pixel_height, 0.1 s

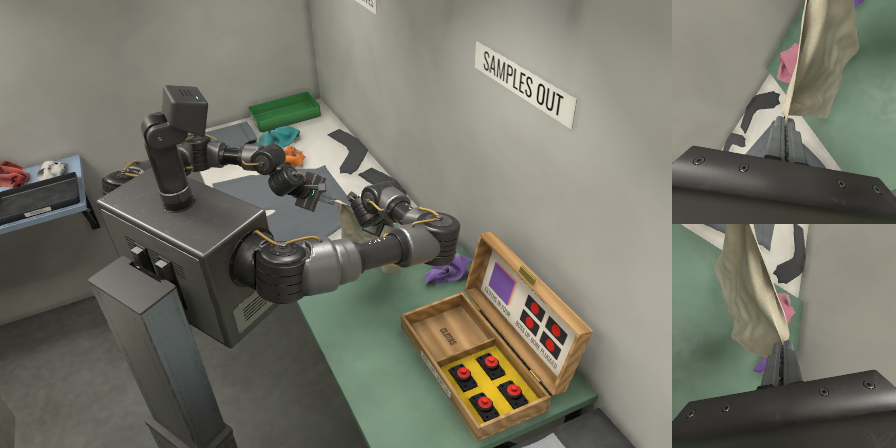R 45 1118 1440, 26 69 67, 46 -70 55, 2. L -123 1123 1570, 59 69 42, -41 70 -58, 2. Base. Camera 1376, -6 61 79, 100 9 0

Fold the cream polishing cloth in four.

R384223248498500501498 L329203241498500501499 B500500500
